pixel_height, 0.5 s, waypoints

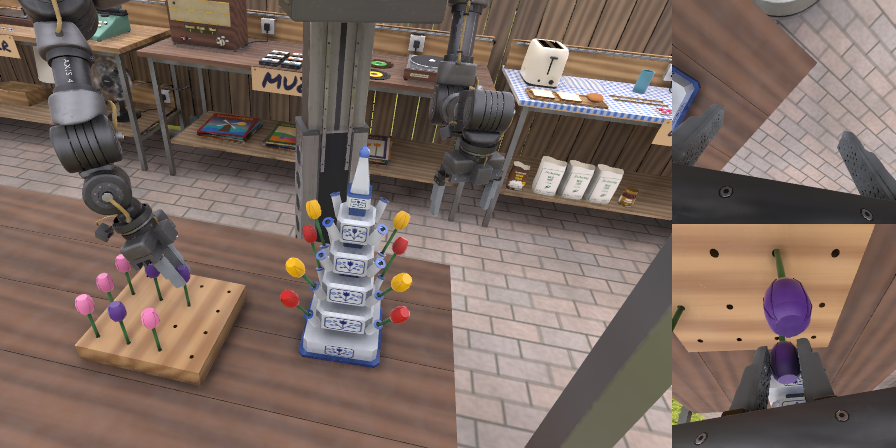R -264 571 588, 44 90 -2, -4 4 100, 26. L 296 469 732, 0 100 0, 96 0 28, 110. Camera 691, 4 59 81, 100 -7 0

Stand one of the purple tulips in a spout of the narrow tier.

R177262151500500500494 L459205222
